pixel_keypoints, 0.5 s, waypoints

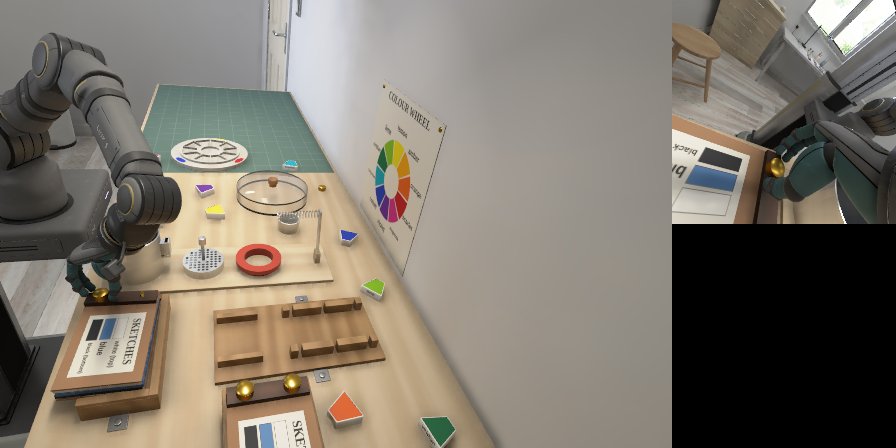R -375 107 624, -13 83 54, -97 -22 12, 31, tips 12 17 104, 20 62 105, 5 61 105. Base. Camera 1350, 13 -83 -54

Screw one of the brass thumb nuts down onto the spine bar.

R249504500278585535251610467t500500500i500499500m500500500 B500500500
